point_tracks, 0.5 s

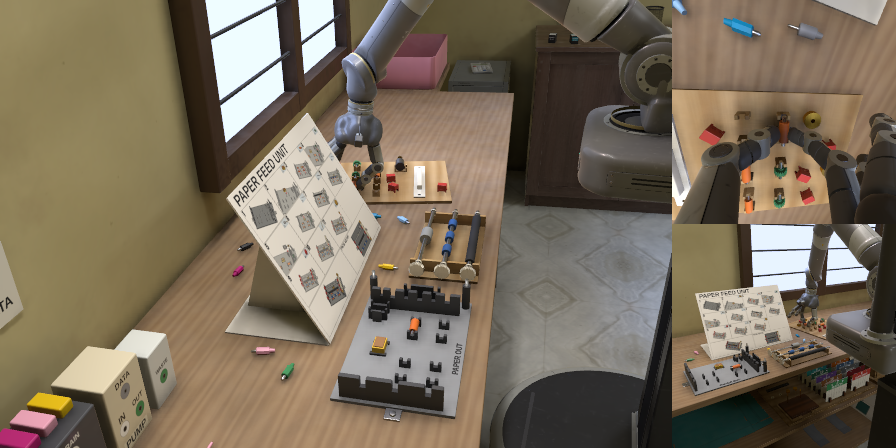R 44 -107 1593, -7 88 47, -99 -10 4, 8, tips 0 -17 175, 30 114 166, 0 14 177, -30 114 166. Base. Camera 686, -6 -88 -46
0: (357.2, 133.3, 1.536)
1: (358.8, 180.1, 1.592)
2: (347.3, 179.0, 1.593)
3: (0.000, -0.017, 0.175)
4: (0.030, 0.114, 0.166)
5: (0.000, 0.014, 0.177)
6: (-0.030, 0.114, 0.166)
base: (0.000, 0.000, 0.000)

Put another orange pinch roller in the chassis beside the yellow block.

0: (357.0, 122.2, 1.523)
1: (356.9, 169.6, 1.579)
2: (348.7, 168.8, 1.580)
3: (0.000, -0.008, 0.172)
4: (0.030, 0.099, 0.175)
5: (0.000, 0.001, 0.172)
6: (-0.030, 0.099, 0.174)
